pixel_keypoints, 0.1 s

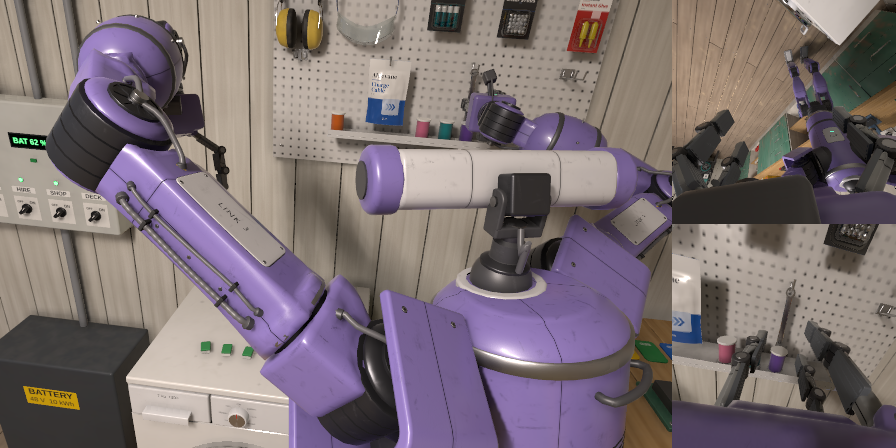R 356 -298 1117, 11 -40 91, 99 10 -7, 50. L -255 -45 759, 15 98 15, 78 -21 59, 128. Camera 845, 6 -91 -41

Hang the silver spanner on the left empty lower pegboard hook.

R651332491628319492656322492 L335352501
